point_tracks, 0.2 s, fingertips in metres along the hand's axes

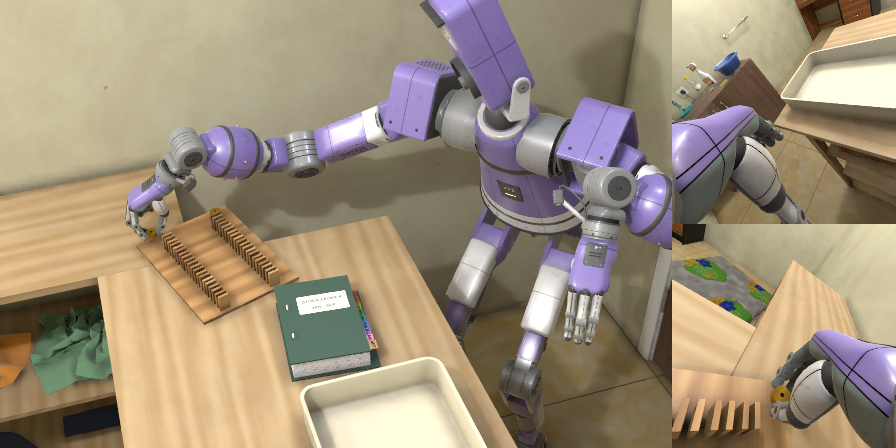R -406 16 2150, 3 78 62, -99 12 -10, 16, tips 14 31 124, 25 60 126, 6 62 125, -10 42 57. L 413 151 1675, 3 78 62, 33 -60 73, 96, tips 15 12 123, 21 -106 124, 4 -106 125, -13 -107 122. Base. Camera 1378, -4 -78 -62
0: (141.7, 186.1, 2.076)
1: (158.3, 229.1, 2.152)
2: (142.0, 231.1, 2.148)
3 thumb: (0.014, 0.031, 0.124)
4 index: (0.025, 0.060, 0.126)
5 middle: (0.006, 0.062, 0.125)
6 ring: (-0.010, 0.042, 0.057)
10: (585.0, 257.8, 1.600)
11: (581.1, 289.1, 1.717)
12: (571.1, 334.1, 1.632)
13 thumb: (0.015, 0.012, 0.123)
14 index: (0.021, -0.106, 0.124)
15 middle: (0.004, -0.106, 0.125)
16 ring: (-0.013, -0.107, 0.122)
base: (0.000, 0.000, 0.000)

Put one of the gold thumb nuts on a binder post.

0: (141.7, 174.6, 2.050)
1: (155.0, 218.7, 2.126)
2: (145.5, 220.5, 2.122)
3 thumb: (0.017, 0.045, 0.120)
4 index: (0.022, 0.051, 0.123)
5 middle: (0.006, 0.057, 0.123)
6 ring: (-0.010, 0.041, 0.056)
10: (585.0, 257.8, 1.600)
11: (581.1, 289.1, 1.717)
12: (571.1, 334.1, 1.633)
